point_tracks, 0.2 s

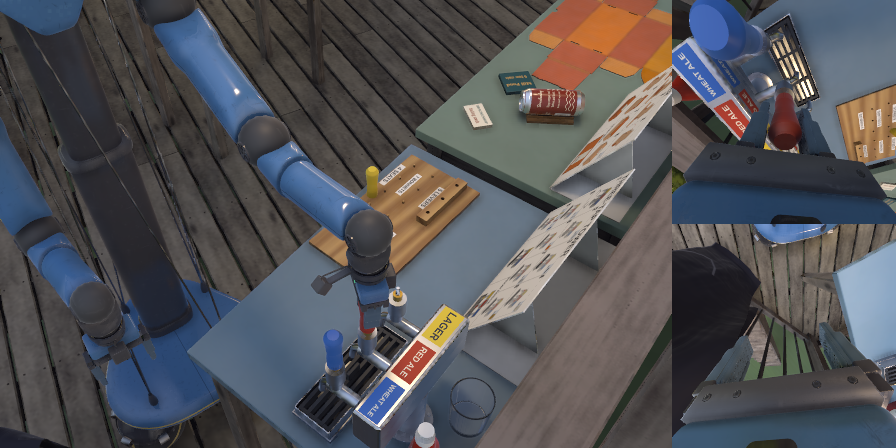R -426 285 1347, 3 65 76, 84 -43 33, 94. L 59 160 1217, 3 65 76, -22 -73 64, 40. Base. Camera 1341, -4 -65 -76
0: (108.3, 332.1, 1.256)
1: (98.9, 377.4, 1.328)
2: (151.7, 349.2, 1.366)
10: (367.5, 270.9, 1.126)
11: (363.0, 296.7, 1.236)
12: (371.3, 323.6, 1.197)
base: (0.000, 0.000, 0.000)

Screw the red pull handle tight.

0: (108.3, 332.0, 1.256)
1: (98.9, 377.4, 1.328)
2: (151.7, 349.2, 1.366)
10: (367.8, 271.2, 1.126)
11: (355.7, 299.9, 1.232)
12: (378.6, 320.1, 1.203)
